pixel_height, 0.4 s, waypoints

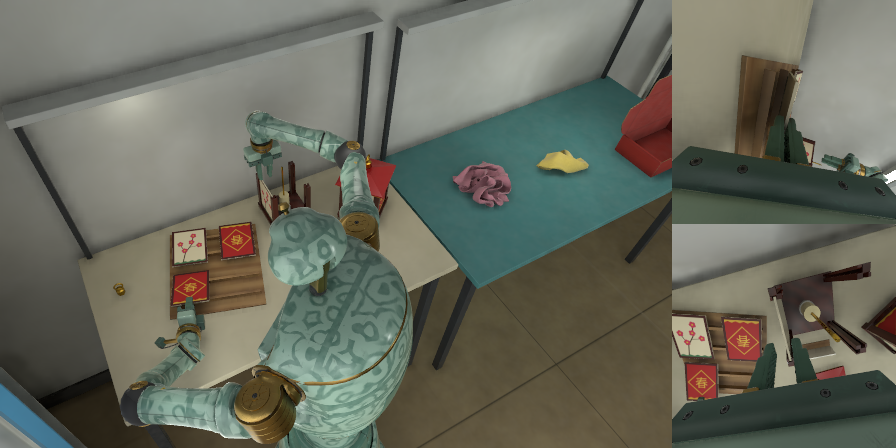R -198 1214 1229, 0 100 0, 88 0 48, 22. L -408 1394 845, -19 26 95, -5 -97 25, 3. Base. Camera 1445, 2 77 64, 100 -3 0

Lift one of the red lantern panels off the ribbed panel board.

L188299062500500500497 B500500501
